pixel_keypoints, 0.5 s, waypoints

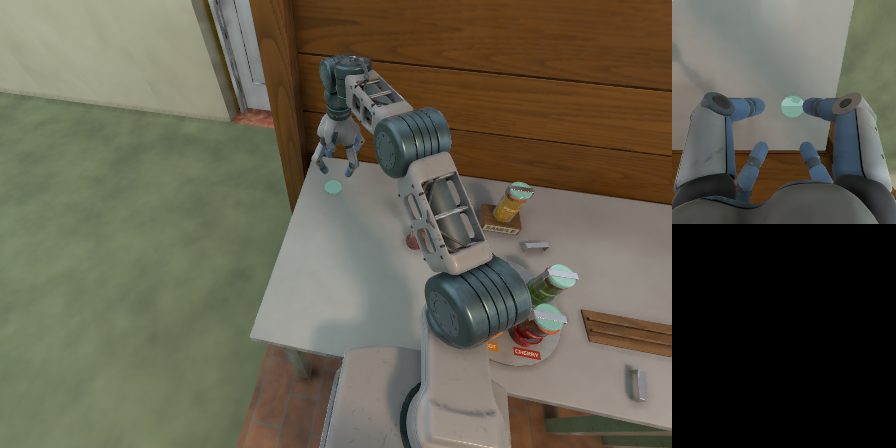R 8 -179 878, 0 58 81, -55 -68 49, 74, tips 0 -47 157, 46 0 157, 0 47 157, -46 0 157. Base. Camera 757, 0 -57 -82

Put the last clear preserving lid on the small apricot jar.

R496389601505446594488419589t500500500i500500500m500500500r500500500 B500500500
